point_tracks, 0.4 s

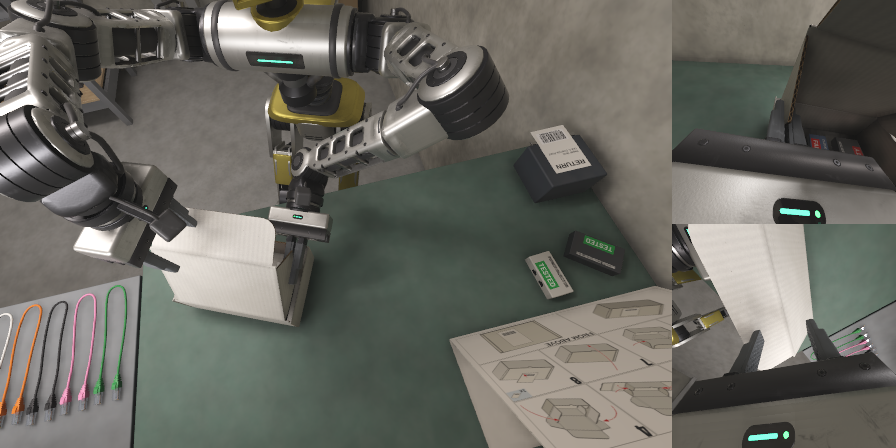R -229 27 433, 9 40 91, -18 91 -38, 60. L -83 95 538, -17 97 -14, -98 -15 16, 2. Base. Camera 641, -8 -40 -91
0: (114.2, 203.6, 0.324)
1: (187.2, 217.1, 0.449)
2: (166.1, 268.4, 0.418)
10: (301.5, 211.3, 0.555)
11: (283.1, 274.9, 0.539)
12: (295.0, 277.1, 0.536)
base: (0.000, 0.000, 0.000)

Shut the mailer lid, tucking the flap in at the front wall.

0: (117.3, 204.6, 0.328)
1: (188.8, 217.7, 0.453)
2: (167.9, 268.5, 0.422)
10: (301.6, 211.8, 0.555)
11: (284.3, 275.6, 0.540)
12: (294.8, 277.5, 0.537)
